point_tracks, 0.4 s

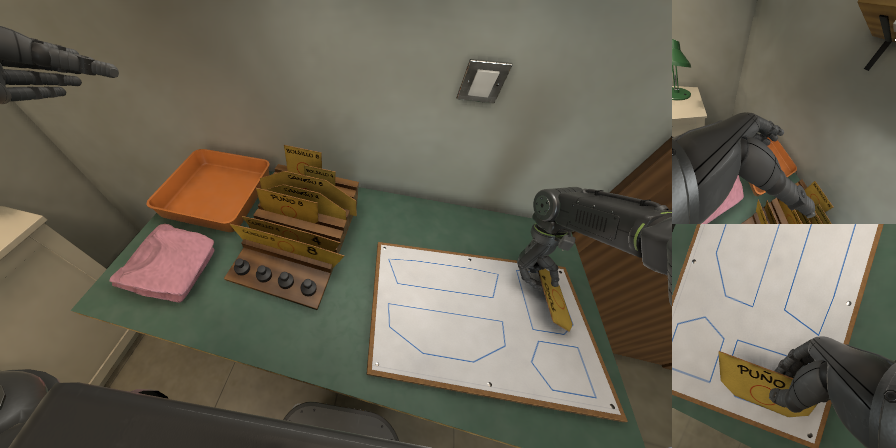R 496 140 638, 57 81 10, -60 33 73, 14, tips 13 26 104, 20 53 105, 6 53 105, -9 34 51, -18 33 47. L -270 -173 294, 55 -26 79, 81 38 -44, 81, tips 13 10 103, 18 -89 104, 3 -89 105, -11 -90 102, -24 -88 86. Base. Camera 1472, 0 -62 -79
0: (520.2, 241.4, 0.626)
1: (554.5, 281.2, 0.626)
2: (537.5, 283.7, 0.651)
3: (0.013, 0.026, 0.104)
4: (0.020, 0.053, 0.105)
5: (0.006, 0.053, 0.105)
6: (-0.009, 0.034, 0.051)
7: (-0.018, 0.033, 0.047)
10: (-125.3, 28.7, 0.199)
11: (105.4, 69.3, 0.271)
12: (67.7, 57.8, 0.316)
13: (0.013, 0.010, 0.103)
14: (0.018, -0.089, 0.104)
15: (0.003, -0.089, 0.105)
16: (-0.011, -0.090, 0.102)
17: (-0.024, -0.088, 0.086)
base: (0.000, 0.000, 0.000)

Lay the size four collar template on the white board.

0: (506.8, 245.1, 0.644)
1: (540.2, 283.8, 0.644)
2: (524.2, 286.1, 0.669)
4: (0.020, 0.053, 0.106)
5: (0.005, 0.053, 0.105)
6: (-0.009, 0.034, 0.055)
7: (-0.018, 0.033, 0.048)
10: (-124.8, 28.8, 0.199)
11: (105.7, 69.2, 0.271)
12: (67.9, 57.7, 0.316)
